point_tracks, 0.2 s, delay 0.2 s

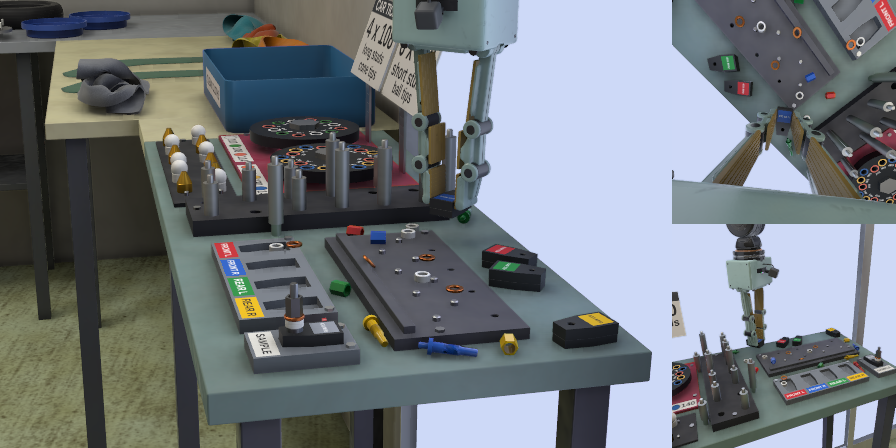R 133 -46 1300, 0 95 30, -80 -18 57, 30. Camera 1208, 0 -96 -29
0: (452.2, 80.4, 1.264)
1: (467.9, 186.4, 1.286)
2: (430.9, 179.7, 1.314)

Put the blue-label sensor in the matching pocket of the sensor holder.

0: (411.7, 76.5, 1.229)
1: (429.9, 182.4, 1.263)
2: (389.4, 182.3, 1.264)
